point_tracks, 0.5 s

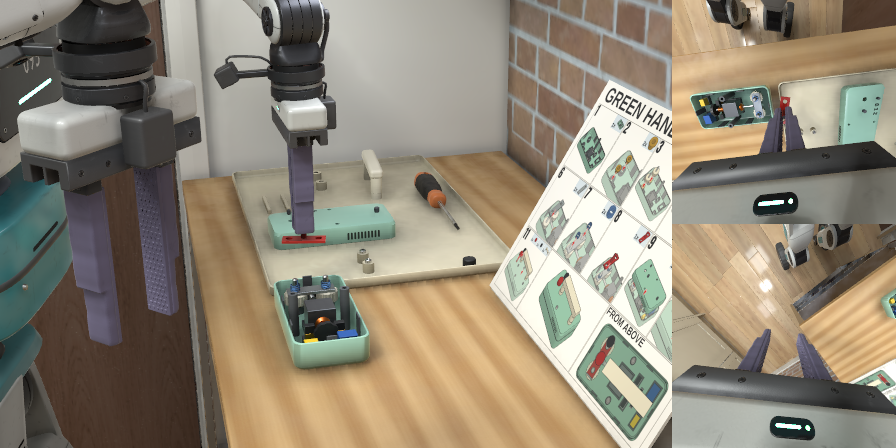R -152 65 788, 3 93 36, 57 -31 76, 49. L -42 -3 1338, 3 93 36, -22 -35 91, 6. Base. Camera 574, -3 -93 -36
0: (116.0, 157.2, 0.745)
1: (99.1, 327.6, 0.761)
2: (165.2, 293.4, 0.814)
10: (297.8, 129.9, 1.294)
11: (300.1, 216.9, 1.350)
12: (304.0, 224.1, 1.325)
base: (0.000, 0.000, 0.000)

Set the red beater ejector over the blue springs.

0: (116.2, 157.7, 0.744)
1: (99.3, 328.2, 0.761)
2: (165.4, 293.8, 0.813)
10: (302.5, 157.7, 1.245)
11: (303.7, 248.7, 1.296)
12: (310.6, 253.9, 1.279)
